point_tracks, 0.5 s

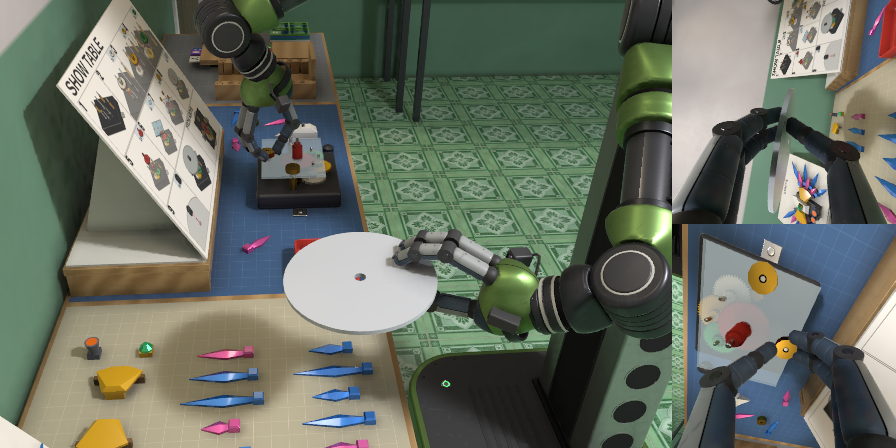R -117 -131 1175, -3 83 56, -86 26 -43, 14, tips 0 -16 144, 12 14 146, -12 16 146. L 80 40 750, -91 -36 20, -18 78 60, 0, tips 0 9 144, 12 -7 146, -12 -6 146. Base. Camera 625, 2 -83 -56
0: (265.5, 82.4, 1.108)
1: (276.3, 145.6, 1.182)
2: (258.8, 149.8, 1.168)
3: (0.000, -0.016, 0.144)
4: (0.012, 0.014, 0.146)
5: (-0.012, 0.016, 0.146)
10: (511.3, 300.6, 0.726)
11: (404.9, 265.4, 0.756)
12: (409.3, 251.9, 0.744)
13: (0.000, 0.009, 0.144)
14: (0.012, -0.007, 0.146)
15: (-0.012, -0.006, 0.146)
base: (0.000, 0.000, 0.000)

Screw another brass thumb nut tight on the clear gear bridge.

0: (264.1, 79.7, 1.108)
1: (275.7, 141.2, 1.188)
2: (257.9, 149.4, 1.161)
3: (0.000, -0.021, 0.144)
4: (0.012, 0.019, 0.146)
5: (-0.012, 0.021, 0.145)
10: (511.3, 300.3, 0.726)
11: (405.0, 265.0, 0.756)
12: (409.4, 251.5, 0.744)
13: (0.000, -0.016, 0.130)
14: (0.012, 0.020, 0.129)
15: (-0.012, 0.017, 0.133)
base: (0.000, 0.000, -0.001)
